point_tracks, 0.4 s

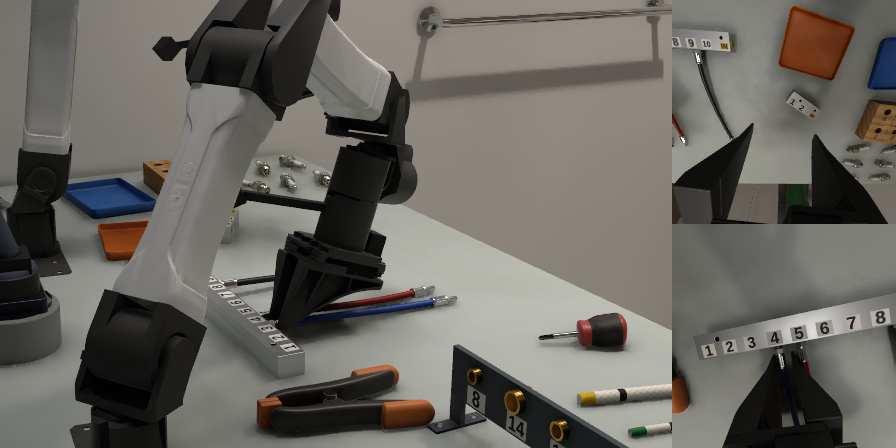R -60 99 1205, -29 95 11, -46 -23 85, 19. L -136 -119 1450, -3 95 31, -34 -30 89, 75. Camera 1278, 2 -95 -30
0: (310.9, 208.9, 1.192)
1: (286.8, 320.8, 1.188)
2: (271.5, 309.7, 1.222)
10: (229.7, 38.5, 1.413)
11: (220.8, 123.1, 1.493)
12: (239.5, 139.9, 1.408)

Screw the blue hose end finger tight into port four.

0: (348.7, 254.0, 1.136)
1: (289.2, 335.2, 1.192)
2: (276.6, 304.8, 1.211)
10: (229.7, 38.5, 1.413)
11: (220.9, 123.1, 1.493)
12: (239.6, 139.9, 1.408)
